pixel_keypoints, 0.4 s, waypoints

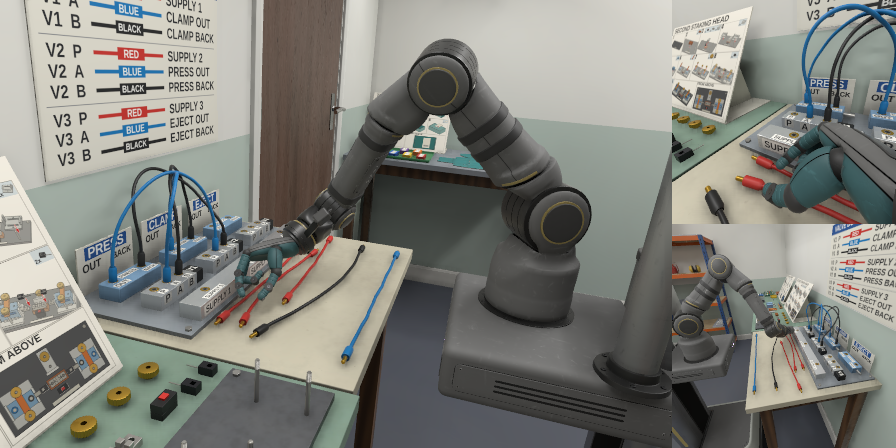R -137 112 804, -16 86 -49, -99 -14 8, 10, tips 13 23 104, 13 56 105, 6 37 63. Base. Camera 402, 7 -95 -31

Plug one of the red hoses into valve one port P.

R432513503425609502407605503t500500500i500501500m500500500 B500500500
